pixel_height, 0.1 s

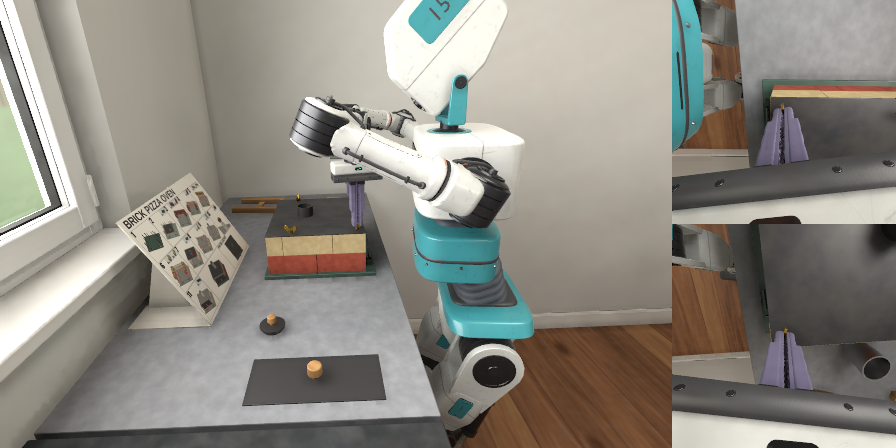R 39 366 1200, 0 100 0, -98 0 20, 3. L 45 366 924, 0 100 0, -98 0 -18, 3. Base. Camera 521, -1 37 93, 100 3 0

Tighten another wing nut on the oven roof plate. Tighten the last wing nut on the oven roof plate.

R350191155501557501497 L356221154499556499497 B500500500
